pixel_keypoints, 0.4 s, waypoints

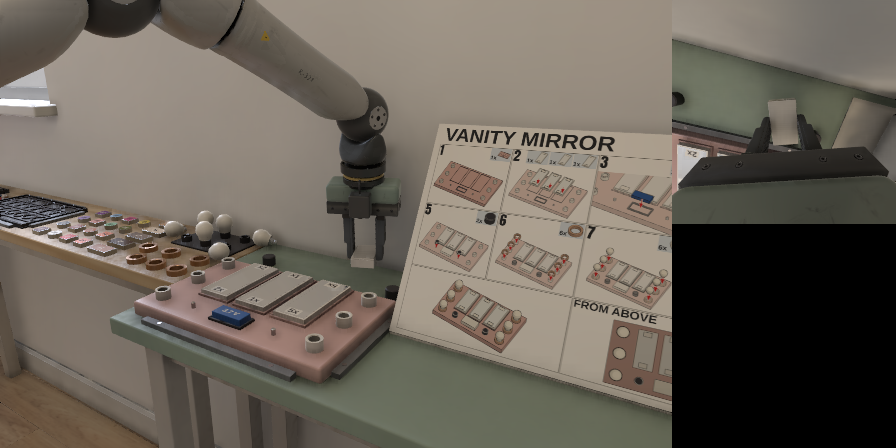R 48 44 811, 5 91 41, 97 5 -22, 36. Base. Camera 1061, -1 -95 -30

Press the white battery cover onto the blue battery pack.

R473439393467556385480553409 B500500500
